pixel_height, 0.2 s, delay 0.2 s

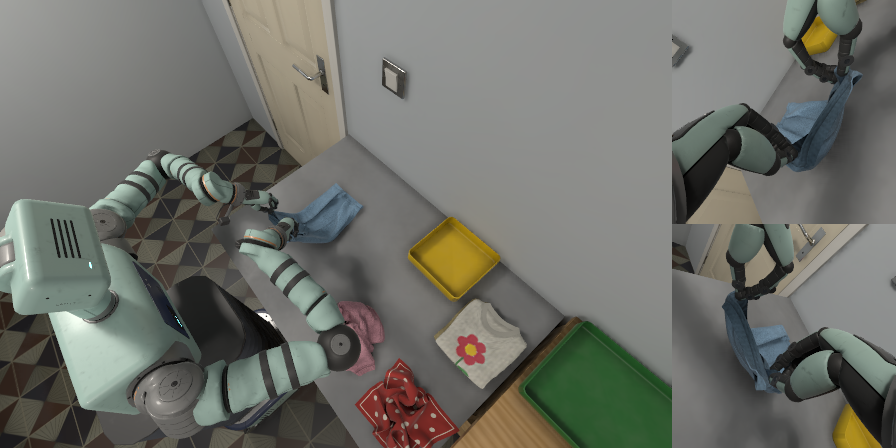R -221 826 408, 3 100 5, 37 -6 93, 0, tips 16 37 102, 20 48 105, 4 48 104. L -296 824 499, 8 100 2, -95 8 -31, 0, tips 10 -41 102, 16 -38 102, 4 -48 106. Base. Camera 983, -10 88 47, 99 11 0

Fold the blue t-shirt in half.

R288239158500500500500t501520489i497484493m500492496 L266213159t506481490i501509495m500510495 B500500500
